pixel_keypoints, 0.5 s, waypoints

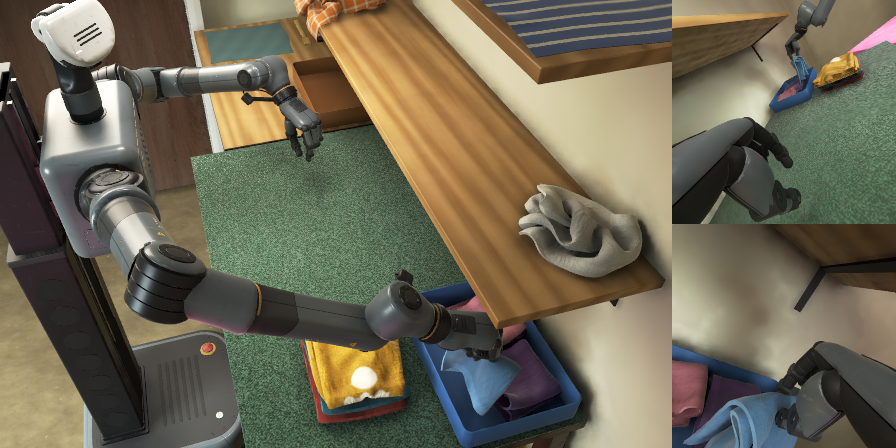R 258 219 1076, 34 62 71, 94 -19 -28, 0, tips 10 33 123, 24 51 123, 6 45 63, -14 43 56. L -79 -180 1563, 12 85 51, -73 -28 63, 13, tips 17 -26 124, 25 -67 125, 6 -44 75, -13 -40 67. Base. Camera 1070, -2 -73 -68

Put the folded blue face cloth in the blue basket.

R671649555671699551683698551t509517495i499487494m500500500r500499500 L461326500463391502474395499t500500500i500500500m500500500r500500500 B500500500
